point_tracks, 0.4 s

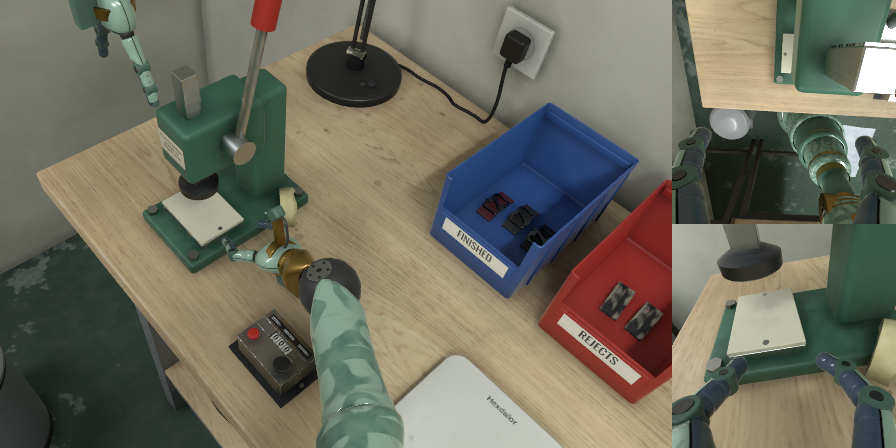R -113 12 759, -62 -34 71, 78 -40 49, 42, tips 0 -28 97, 0 25 98. L -218 -158 623, -9 62 78, 67 61 -41, 83, tips 0 50 96, 0 -49 97. Camera 664, 9 -62 -78
0: (300.5, 269.1, 0.674)
1: (225.1, 242.2, 0.744)
2: (266.3, 222.4, 0.774)
3: (0.000, -0.028, 0.097)
4: (0.000, 0.025, 0.098)
10: (101.1, -38.5, 0.529)
11: (153.1, 98.0, 0.602)
12: (100.6, 47.5, 0.644)
13: (0.000, 0.050, 0.096)
14: (0.000, -0.049, 0.097)

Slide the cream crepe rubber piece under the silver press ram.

0: (299.0, 263.7, 0.672)
1: (222.2, 231.7, 0.742)
2: (282.4, 223.5, 0.787)
3: (0.000, -0.038, 0.097)
4: (0.000, 0.038, 0.097)
10: (101.0, -38.4, 0.529)
11: (153.1, 98.0, 0.602)
12: (100.6, 47.4, 0.644)
